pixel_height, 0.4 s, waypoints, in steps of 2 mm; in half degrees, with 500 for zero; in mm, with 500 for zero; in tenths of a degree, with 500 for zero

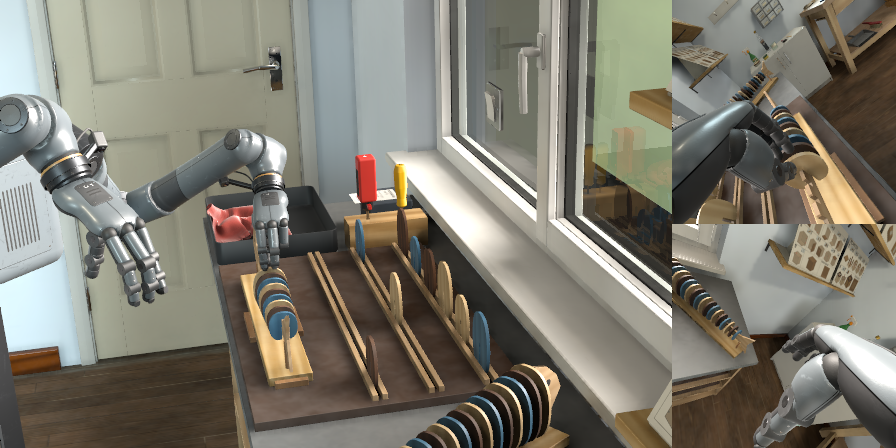R -304 519 1253, 0 100 0, 79 0 -61, 96, tips 17 -13 122, 29 106 123, 6 107 125, -18 107 121. L -173 764 1900, 2 99 -16, -15 16 98, 11, tips 16 -34 123, 25 -62 125, 6 -61 124, -13 -41 58. Base. Camera 1727, -2 34 94, 100 5 0

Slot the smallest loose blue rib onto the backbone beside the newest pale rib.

R121277604 L267259482501500499507t501506501i500496500m500495501r500501508 B500500500
